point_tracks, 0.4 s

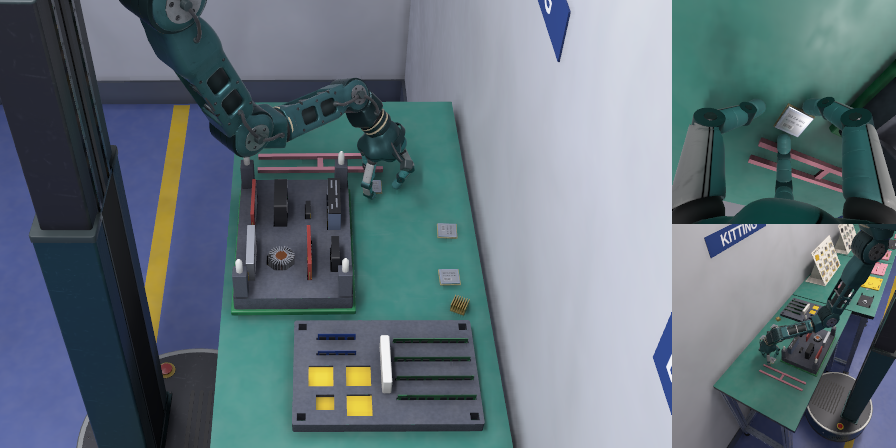R 92 -87 1965, -1 70 71, -100 0 -1, 52, tips 0 -34 153, 30 17 152, -29 17 152. Base. Camera 1351, 1 -70 -71
0: (381.0, 138.5, 1.880)
1: (395.7, 181.9, 1.966)
2: (361.7, 181.9, 1.965)
3: (0.000, -0.034, 0.153)
4: (0.030, 0.017, 0.152)
5: (-0.029, 0.017, 0.152)
base: (0.000, 0.000, 0.000)

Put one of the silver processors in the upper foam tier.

0: (381.0, 138.8, 1.880)
1: (391.0, 182.2, 1.966)
2: (366.7, 182.2, 1.966)
3: (0.000, -0.022, 0.153)
4: (0.020, 0.011, 0.152)
5: (-0.019, 0.011, 0.152)
